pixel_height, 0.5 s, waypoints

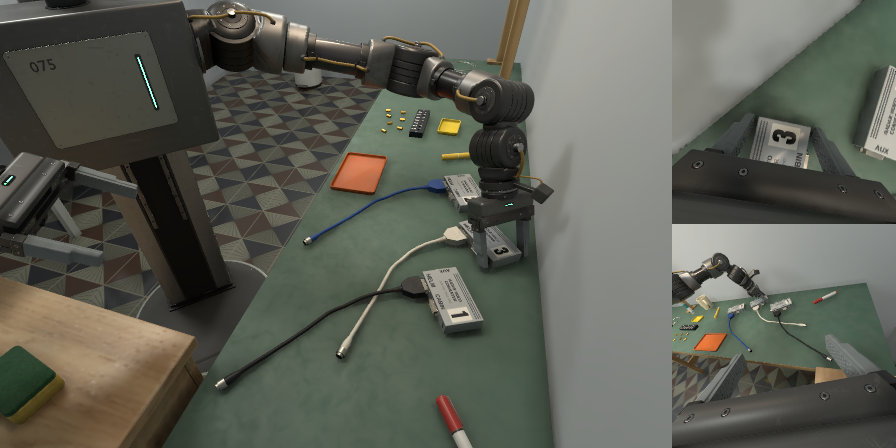R -299 297 362, 89 46 6, 3 7 -100, 110. L 303 535 509, 13 90 -41, -95 0 -31, 80. Camera 554, -3 66 75, 100 4 0

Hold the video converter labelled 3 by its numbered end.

R110219257 L502254018500500500475
